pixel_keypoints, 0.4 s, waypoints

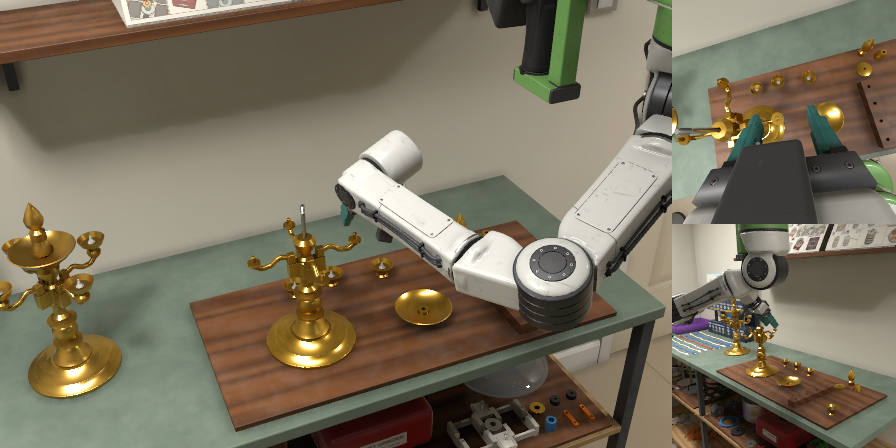R 53 -20 1415, -15 35 92, 96 -19 23, 64. Base. Camera 1035, -4 -84 -54

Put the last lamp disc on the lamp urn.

R589450579555489576597480572 B500500500
